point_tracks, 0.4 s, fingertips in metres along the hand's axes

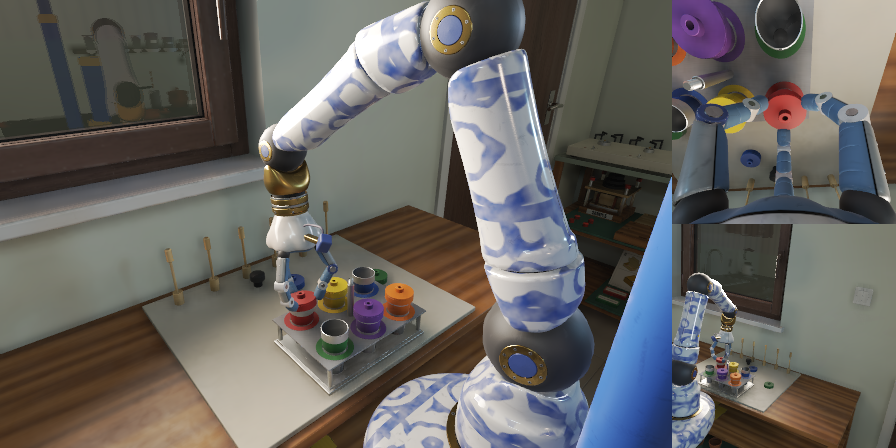R -59 121 708, 9 95 29, -99 12 -8, 43, tips 0 -29 146, 27 15 146, -26 15 146. Base. Camera 522, 0 -91 -42
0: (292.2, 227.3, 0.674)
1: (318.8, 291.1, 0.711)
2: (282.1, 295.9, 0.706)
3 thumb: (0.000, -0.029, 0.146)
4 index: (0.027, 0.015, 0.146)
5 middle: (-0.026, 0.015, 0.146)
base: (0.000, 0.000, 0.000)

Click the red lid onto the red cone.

0: (297.9, 231.4, 0.662)
1: (314.2, 293.8, 0.713)
2: (286.1, 295.6, 0.707)
3 thumb: (0.000, -0.011, 0.139)
4 index: (0.004, 0.001, 0.135)
5 middle: (-0.004, 0.001, 0.135)
